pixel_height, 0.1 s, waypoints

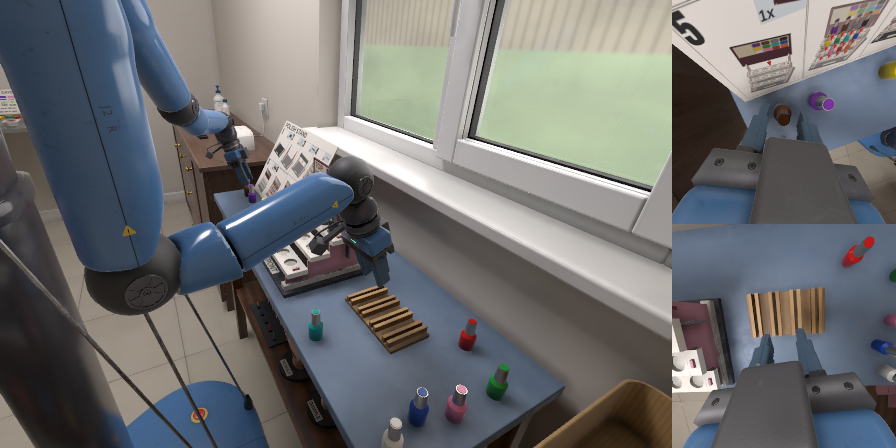R 92 401 562, 28 94 19, 56 0 -83, 34. L -324 468 1240, 34 94 -2, -4 0 -100, 42. Base. Camera 535, 2 46 89, 100 -3 0

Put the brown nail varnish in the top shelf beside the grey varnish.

R374272134500500500500 L246180060500500500500 B500500500
